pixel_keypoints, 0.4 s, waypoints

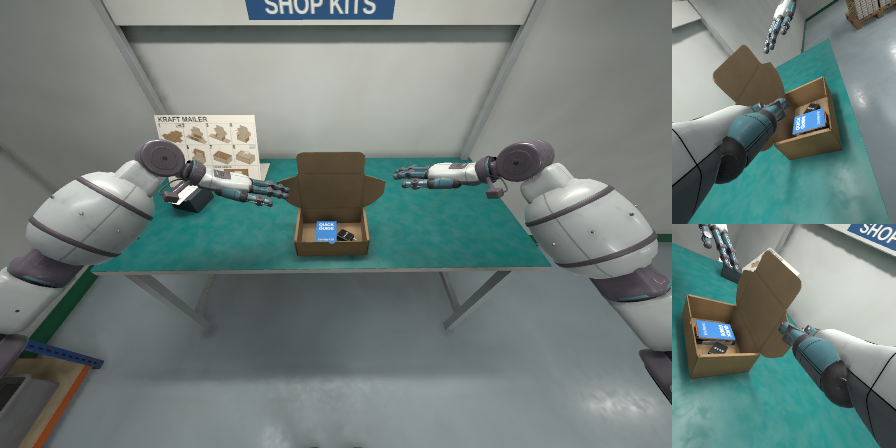R 280 -67 685, -11 58 80, -70 -62 35, 35, tips 73 128 92, 38 177 119, 6 190 126. L -270 -36 693, 8 63 78, -91 37 -21, 35, tips 72 -128 91, 38 -177 119, 6 -189 126. Base. Head 0 48. Camera 1457, 0 -67 -74

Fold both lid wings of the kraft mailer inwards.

R600435645592481626575466623t501500500m500499500 L391436620401482606415469610t500500500i500500500m500500500 B500500500 E500499
